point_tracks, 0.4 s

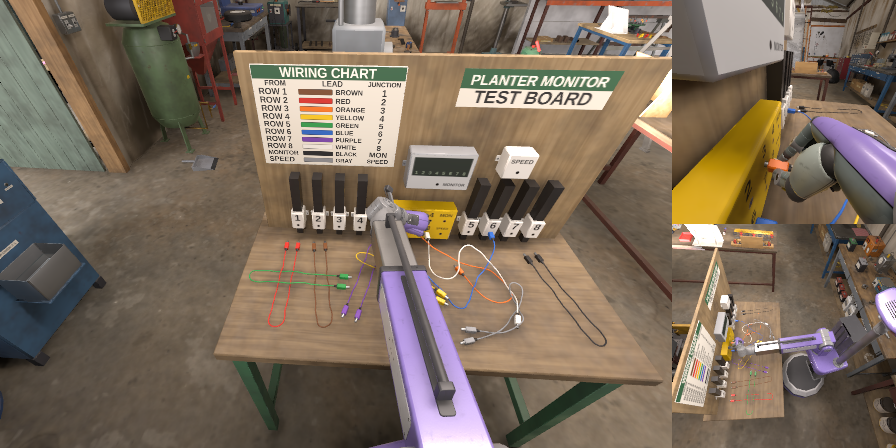R 277 -1 1053, 19 21 96, 97 7 -21, 0, tips 14 39 122, 16 62 122, 7 33 70, -8 29 64, -17 31 56. Base. Camera 1692, 0 -74 -67
0: (417.2, 214.4, 0.938)
1: (411.8, 222.4, 1.055)
2: (417.8, 222.8, 1.051)
3: (0.014, 0.039, 0.122)
4: (0.016, 0.062, 0.122)
5: (0.007, 0.033, 0.070)
6: (-0.008, 0.029, 0.064)
7: (-0.017, 0.031, 0.056)
base: (0.000, 0.000, 0.000)

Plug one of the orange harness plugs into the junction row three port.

0: (419.2, 212.2, 0.943)
1: (411.2, 220.3, 1.061)
2: (417.0, 221.4, 1.058)
3: (0.021, 0.072, 0.102)
4: (0.024, 0.024, 0.104)
6: (-0.009, 0.029, 0.063)
7: (-0.017, 0.031, 0.058)
